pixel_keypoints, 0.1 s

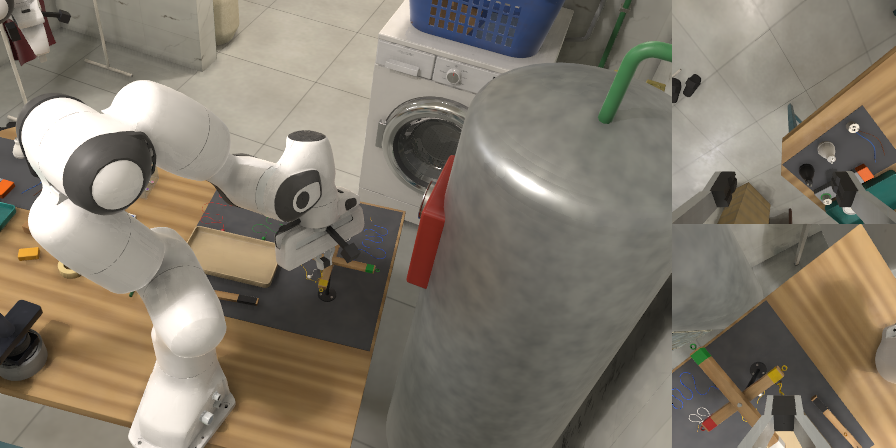R -24 77 1335, 10 84 53, -77 41 -49, 0. L -803 -472 1760, -3 66 75, 55 64 -54, 80. Camera 1218, 7 -69 -72

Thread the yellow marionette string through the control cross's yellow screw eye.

R479480497491550498483558497 L187176500
